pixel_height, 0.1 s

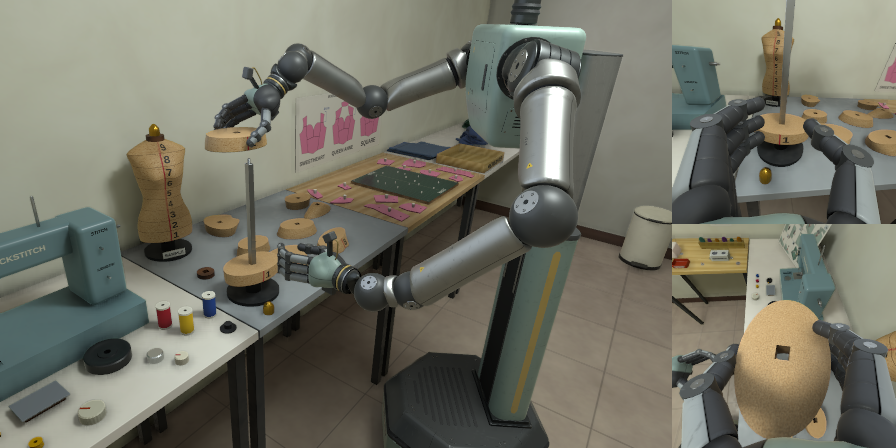R -227 255 1064, -53 62 -58, -79 -9 61, 97, tips 0 -58 145, 23 41 147, 0 57 146, -23 57 146. L -76 493 925, -75 0 67, 67 1 75, 45, tips 0 32 145, 23 -30 146, 0 -31 146, -23 -30 146. Base. Camera 674, 2 41 91, 100 -5 0

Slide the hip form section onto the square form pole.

R243135422499497500485t500518501i500500500m500484501r500483501 L292251181500500500501t500500500i500500500m500501500r500501500 B500500500
